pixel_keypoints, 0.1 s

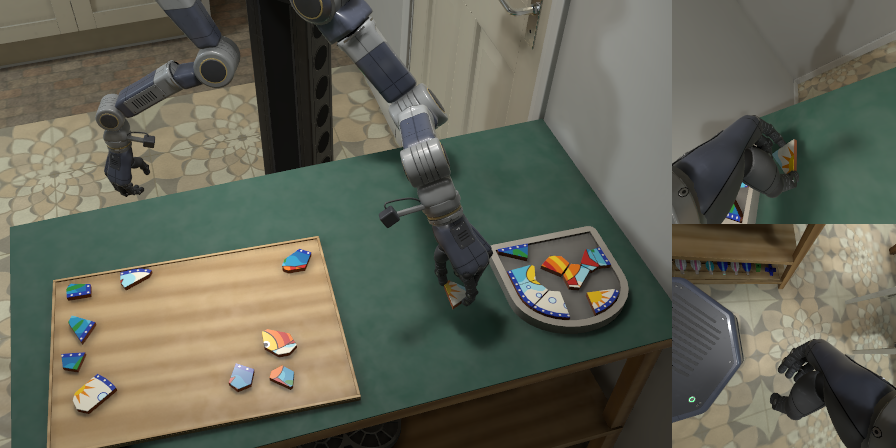R -500 -113 2071, 28 19 94, -39 92 -7, 32, tips 15 23 124, 21 70 125, 4 70 125, -12 70 122, -28 73 109. L 205 113 1386, 1 68 74, -62 -57 53, 25, tips 16 -20 124, 15 -75 125, 6 -45 63, -10 -43 56, -22 -42 51. Base. Camera 1984, -2 -68 -74

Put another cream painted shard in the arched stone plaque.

R282415500310422500304445500t500499500i500500500m500500500r500500500l500500500 L635529499620591495635603504t501489498i501511498m500500500r500500500l500500500 B500500500
